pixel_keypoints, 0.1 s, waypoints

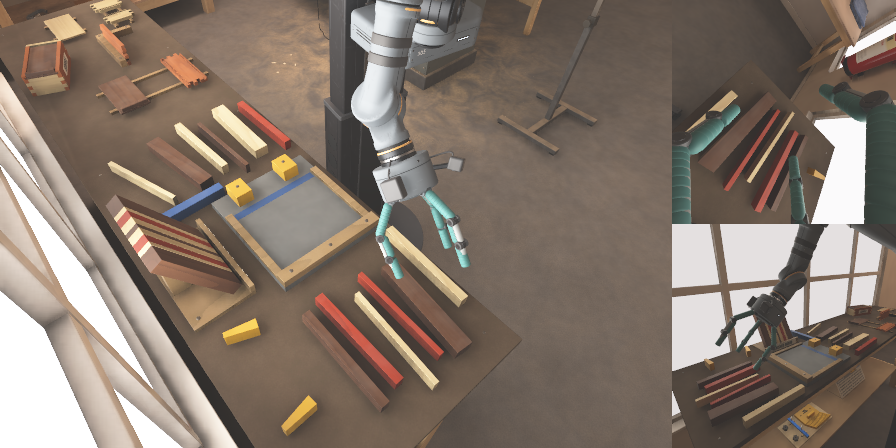R 183 71 802, 38 91 17, 45 -2 -89, 128. Base. Camera 863, 0 -62 -78

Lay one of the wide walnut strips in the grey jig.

R577466505578551507629560503 B500500500
